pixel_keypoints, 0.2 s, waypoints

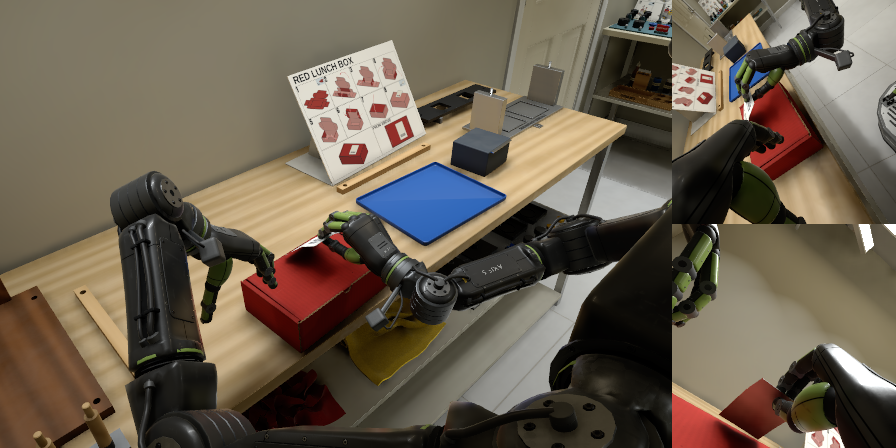R -16 26 892, -65 -2 76, -31 -90 -30, 0, tips 15 43 123, 20 55 124, 4 55 124, -12 52 121, -27 54 109. L -144 110 748, -2 85 53, -70 37 -61, 96, tips 15 12 123, 21 -105 125, 4 -106 125, -12 -107 122, -28 -104 103. Base. Camera 1482, -3 -81 -58

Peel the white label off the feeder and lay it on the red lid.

R543543506498545506493526504t500504499i500496499m500498499r500501500l500499500 L406494556382616554441567549t500500500i500498500m500500500r500500500l500499500 B500501500
